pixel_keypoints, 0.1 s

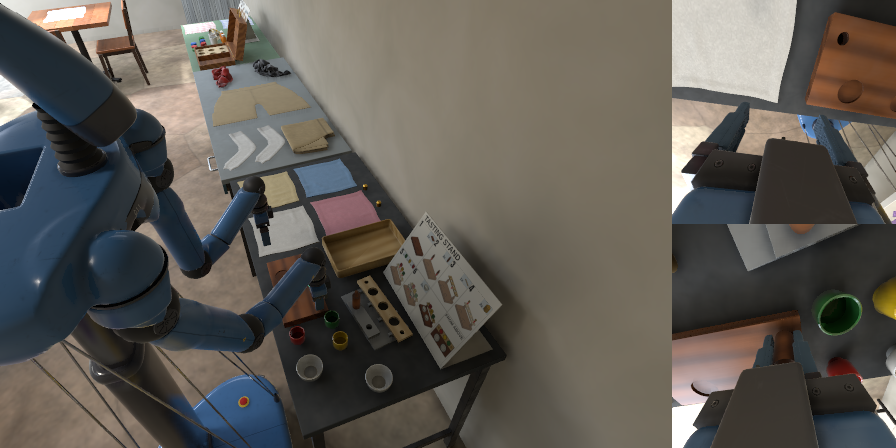R -62 272 1390, 4 73 68, 31 64 -70, 27. L -274 36 1532, 3 73 68, 31 64 -70, 94. Base. Camera 2015, -3 -73 -68

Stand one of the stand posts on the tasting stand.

R479583501478605506484627495 L423477500
